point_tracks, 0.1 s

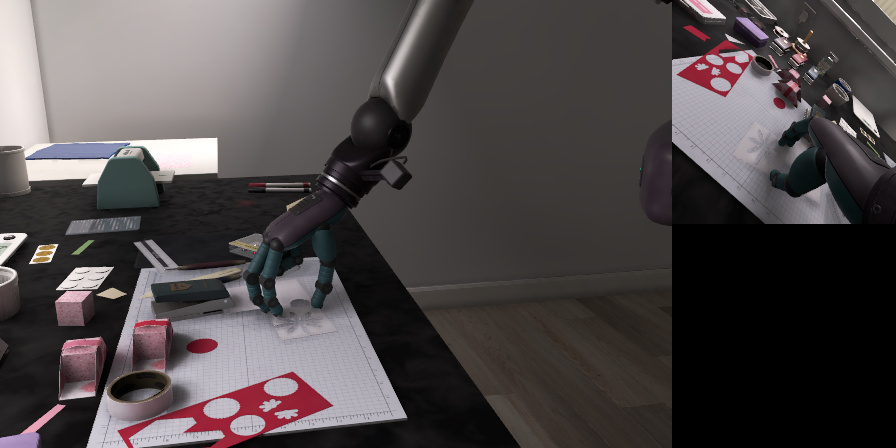R -47 95 790, -1 97 26, -93 8 -36, 43, tips 16 23 124, 23 76 125, 6 86 125, -10 43 56, -22 42 51. Camera 344, 0 -95 -30
0: (297.0, 205.2, 0.759)
1: (321.0, 296.3, 0.801)
2: (272.7, 302.6, 0.779)
3: (0.016, 0.023, 0.124)
4: (0.023, 0.076, 0.125)
5: (0.006, 0.086, 0.125)
6: (-0.010, 0.043, 0.056)
7: (-0.022, 0.042, 0.051)

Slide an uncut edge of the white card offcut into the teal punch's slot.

0: (295.7, 204.8, 0.759)
1: (314.7, 296.6, 0.798)
2: (277.6, 301.6, 0.781)
3: (0.016, 0.029, 0.123)
5: (0.006, 0.082, 0.125)
6: (-0.010, 0.044, 0.055)
